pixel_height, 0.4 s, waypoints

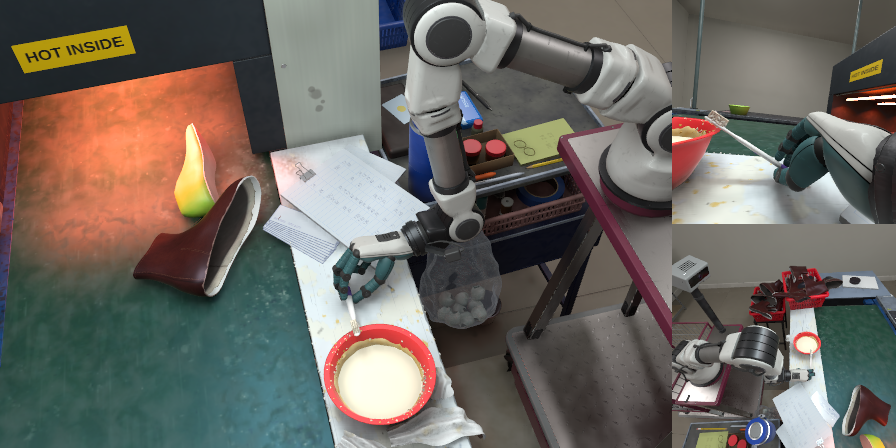R -44 1099 744, -50 71 -49, -85 -52 12, 9, tips 15 35 124, 24 59 125, 6 59 125, -10 40 61. Camera 1128, -5 77 64, 100 6 0

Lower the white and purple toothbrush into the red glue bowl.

R350284062511500503491t500505499i499497499m500496498r500501497
